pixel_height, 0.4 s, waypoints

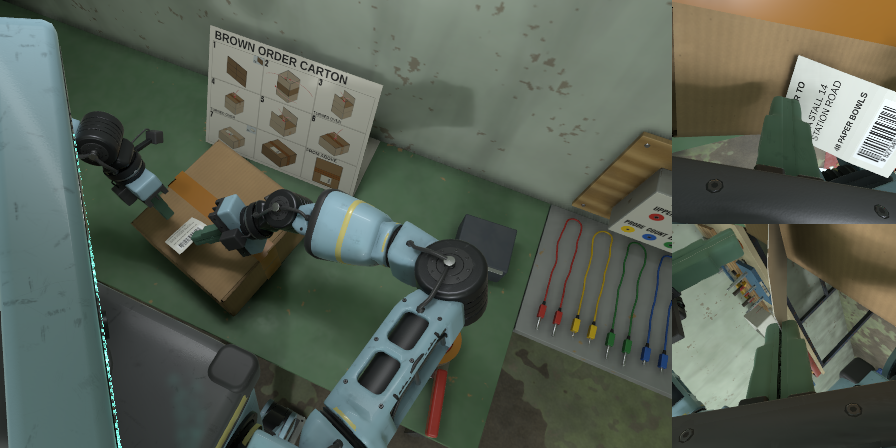R -265 839 345, -88 48 -3, 45 80 -39, 0. L -352 870 415, 27 94 -22, 72 -34 -60, 0. Base. Camera 1054, 0 91 41, 100 0 0

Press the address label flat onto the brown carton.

R204247165498499498499 L178224153500500500500 B500500500
